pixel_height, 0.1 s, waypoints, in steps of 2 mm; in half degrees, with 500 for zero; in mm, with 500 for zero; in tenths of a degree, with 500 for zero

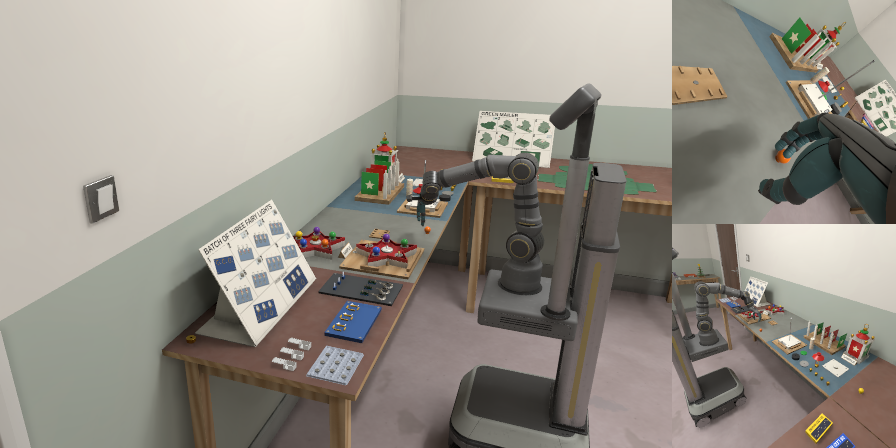R 323 779 2003, 0 100 0, 1 0 100, 37, tips 12 15 104, 20 64 105, 5 64 105. Base. Camera 1640, 0 37 93, 100 1 0

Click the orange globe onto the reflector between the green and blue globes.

R424218428500503500501t500500500i500500500m500500500 B500500500
